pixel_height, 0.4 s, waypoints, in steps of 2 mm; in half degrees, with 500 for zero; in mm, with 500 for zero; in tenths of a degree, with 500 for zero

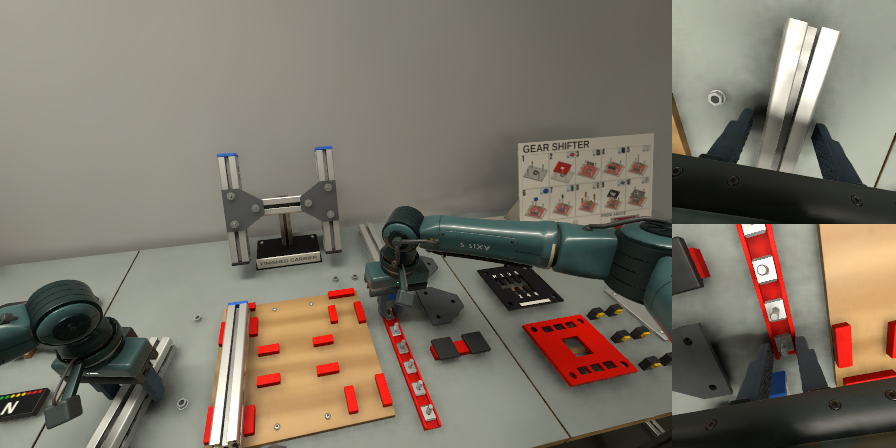R 114 499 385, 0 100 0, -98 0 -18, 26. L -332 504 223, 0 100 0, -100 0 2, 64. Base. Camera 1382, 0 59 81, 100 0 0

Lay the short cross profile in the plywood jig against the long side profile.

R389307441500500500474 L134390439500500500455
